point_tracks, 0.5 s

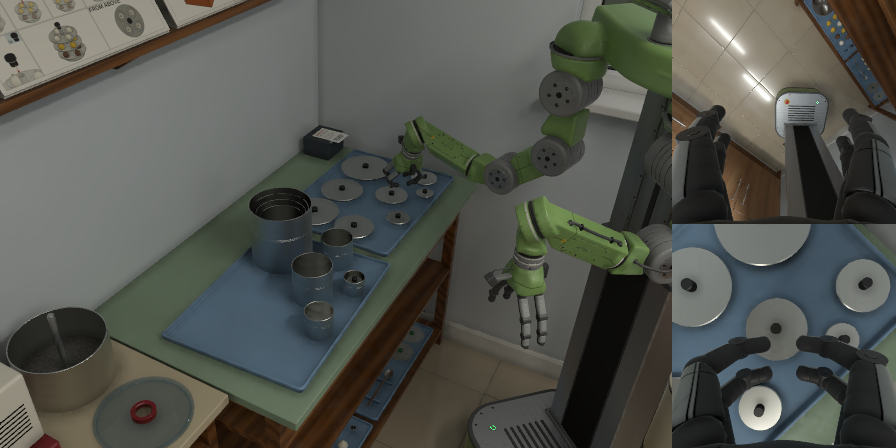R 212 -140 2160, -14 54 83, 95 -15 26, 25, tips 19 -20 131, 18 20 131, -18 21 131, -18 -21 131. L 385 200 1403, -1 83 56, -27 -54 80, 126, tips 18 74 147, 18 -74 147, -18 -74 147, -18 74 147. Base. Camera 1177, 1 -83 -56
0: (407.7, 157.9, 2.061)
1: (393.1, 181.5, 2.155)
2: (405.6, 179.6, 2.166)
3: (0.019, -0.020, 0.131)
4: (0.018, 0.020, 0.131)
5: (-0.018, 0.021, 0.131)
6: (-0.018, -0.021, 0.131)
10: (524.2, 272.3, 1.335)
11: (498.8, 294.7, 1.461)
12: (532.0, 339.6, 1.345)
13: (0.018, 0.074, 0.147)
14: (0.018, -0.074, 0.147)
15: (-0.018, -0.074, 0.147)
16: (-0.018, 0.074, 0.147)
base: (0.000, 0.000, 0.000)

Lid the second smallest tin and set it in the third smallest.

0: (427.7, 157.0, 2.125)
1: (416.3, 178.7, 2.227)
2: (429.4, 178.7, 2.227)
5: (-0.018, 0.021, 0.130)
6: (-0.018, -0.022, 0.130)
10: (524.4, 272.1, 1.336)
11: (499.0, 294.6, 1.461)
12: (532.2, 339.4, 1.345)
